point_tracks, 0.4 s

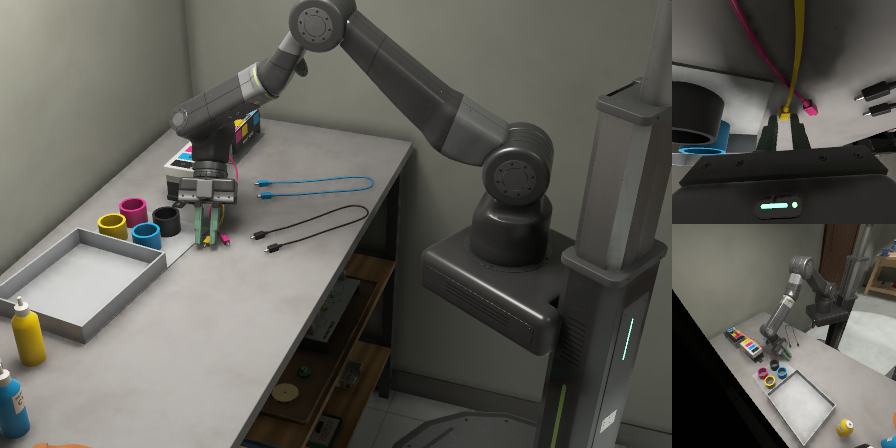R -260 30 1728, -4 99 -9, 100 4 -4, 18. Base. Camera 1810, 1 -85 -53
0: (208.2, 178.5, 1.739)
1: (195.5, 237.6, 1.729)
2: (214.3, 238.3, 1.727)
base: (0.000, 0.000, 0.000)

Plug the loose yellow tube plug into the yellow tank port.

0: (209.8, 175.8, 1.749)
1: (196.8, 234.5, 1.738)
2: (216.0, 235.3, 1.737)
